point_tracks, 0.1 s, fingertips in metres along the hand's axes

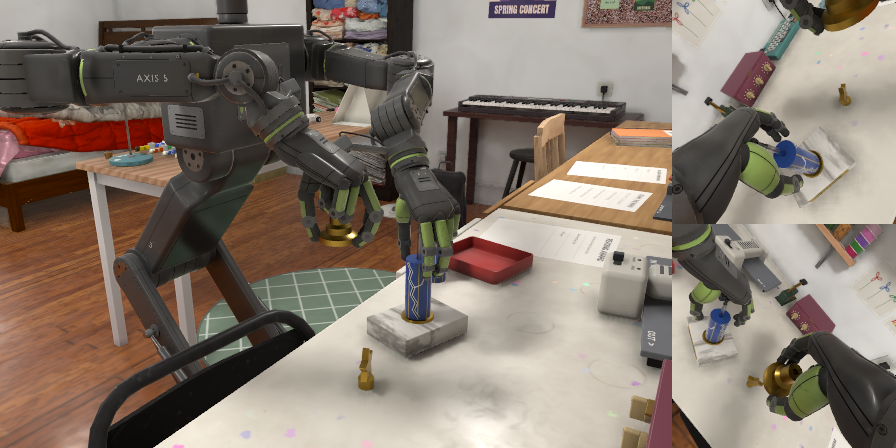R 4 12 743, 2 95 32, 97 6 -25, 43, tips 15 16 124, 24 75 125, 6 74 125, -10 42 56, -22 42 51. L 125 56 879, 1 95 32, -40 -29 87, 58, tips 15 -10 124, 24 -83 126, 6 -83 125, -10 -40 66, -22 -39 60. Base. Camera 1211, -2 -95 -32
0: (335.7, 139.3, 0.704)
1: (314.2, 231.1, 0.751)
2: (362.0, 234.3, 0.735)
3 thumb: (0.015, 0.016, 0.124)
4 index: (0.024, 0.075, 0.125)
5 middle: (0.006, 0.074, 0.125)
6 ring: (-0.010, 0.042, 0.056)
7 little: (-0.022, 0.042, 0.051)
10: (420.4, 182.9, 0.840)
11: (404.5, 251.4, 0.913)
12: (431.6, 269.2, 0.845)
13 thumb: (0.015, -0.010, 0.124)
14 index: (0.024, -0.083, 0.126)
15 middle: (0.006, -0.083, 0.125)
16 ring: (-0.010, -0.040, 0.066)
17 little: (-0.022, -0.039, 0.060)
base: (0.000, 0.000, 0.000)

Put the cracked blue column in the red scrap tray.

0: (335.8, 139.1, 0.704)
1: (319.8, 231.3, 0.749)
2: (356.3, 233.7, 0.737)
3 thumb: (0.016, 0.027, 0.123)
4 index: (0.024, 0.069, 0.125)
5 middle: (0.006, 0.067, 0.124)
6 ring: (-0.011, 0.041, 0.057)
7 little: (-0.022, 0.042, 0.050)
10: (420.5, 183.0, 0.840)
11: (406.0, 252.4, 0.909)
12: (430.0, 268.1, 0.849)
13 thumb: (0.015, -0.015, 0.124)
14 index: (0.024, -0.078, 0.126)
15 middle: (0.006, -0.078, 0.125)
16 ring: (-0.010, -0.041, 0.066)
17 little: (-0.021, -0.039, 0.060)
